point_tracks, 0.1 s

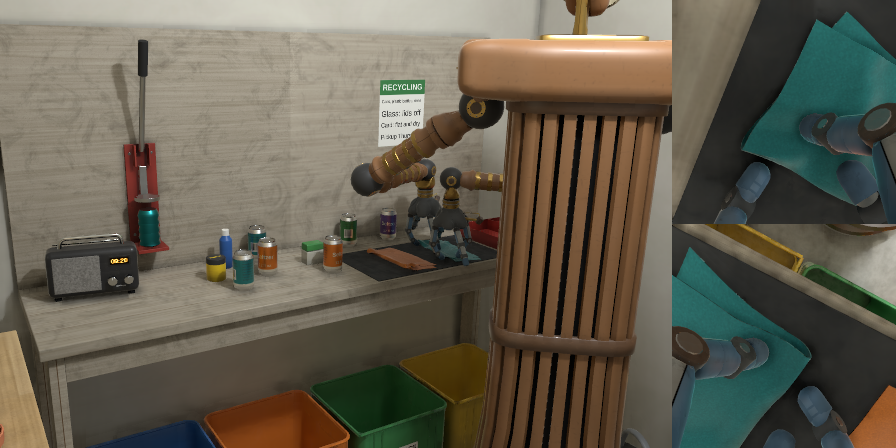R 416 111 2378, 3 96 28, -98 9 -19, 41, tips 0 -30 179, 146 0 157, 0 30 179, -146 0 158. L 346 66 2544, 3 96 28, 98 -9 19, 41, tips 0 31 179, 144 0 159, 0 -30 178, -146 0 158. Base. Camera 739, 1 -97 -26
0: (449.6, 221.9, 2.344)
1: (457.0, 252.7, 2.384)
2: (441.1, 254.3, 2.372)
3: (0.000, -0.030, 0.179)
4: (0.146, 0.000, 0.157)
5: (0.000, 0.030, 0.179)
6: (-0.146, 0.000, 0.158)
10: (424.0, 210.2, 2.510)
11: (431.3, 239.2, 2.549)
12: (416.3, 240.6, 2.538)
13: (0.000, 0.031, 0.179)
14: (0.144, 0.000, 0.159)
15: (0.000, -0.030, 0.178)
16: (-0.146, 0.000, 0.158)
base: (0.000, 0.000, 0.000)

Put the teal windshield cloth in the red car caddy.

0: (450.1, 222.2, 2.345)
1: (456.1, 253.2, 2.384)
2: (443.0, 254.5, 2.374)
3: (0.000, -0.022, 0.179)
4: (0.146, 0.000, 0.158)
5: (0.000, 0.022, 0.179)
10: (424.7, 210.4, 2.511)
11: (430.5, 239.5, 2.549)
12: (418.3, 240.7, 2.540)
13: (0.000, 0.022, 0.179)
14: (0.146, 0.000, 0.158)
15: (0.000, -0.023, 0.179)
